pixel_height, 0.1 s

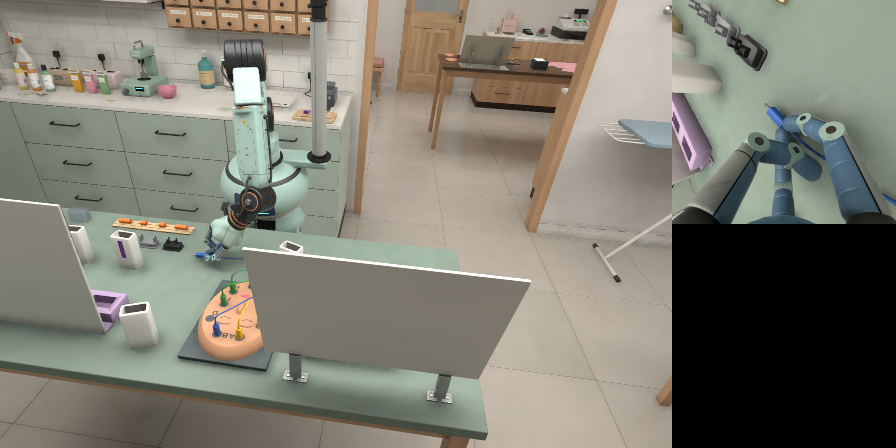R -343 732 966, -64 77 6, 76 64 -7, 14, tips 0 28 101, 8 3 144, -8 3 144. Base. Camera 755, 2 54 84, 100 -4 0

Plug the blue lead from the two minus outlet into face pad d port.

R212240063499501495486t500500501i491499495m509499496 B500500500
